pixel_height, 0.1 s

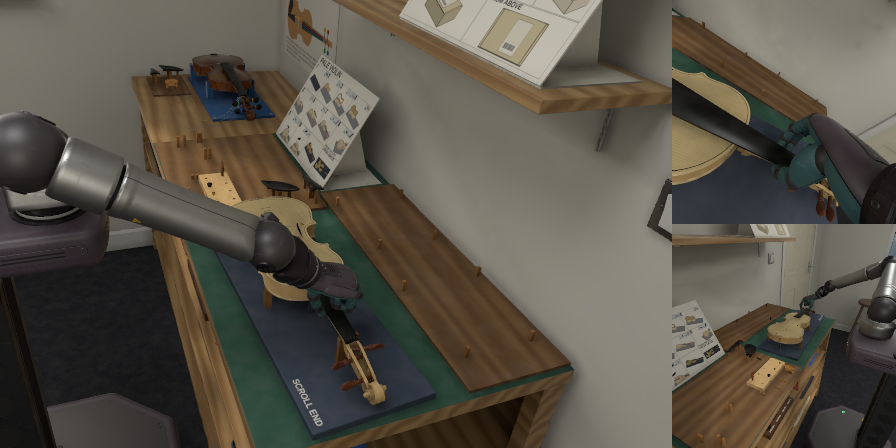R 47 680 831, 5 98 18, 92 -12 38, 23, tips 15 27 124, 23 65 125, 6 66 125, -10 41 58, -21 40 53. Base. Camera 775, 4 52 86, 100 -8 0

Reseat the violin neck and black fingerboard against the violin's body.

R332304104499499502485t502526491i498487496m499487495r500501498l500501498 B500500500
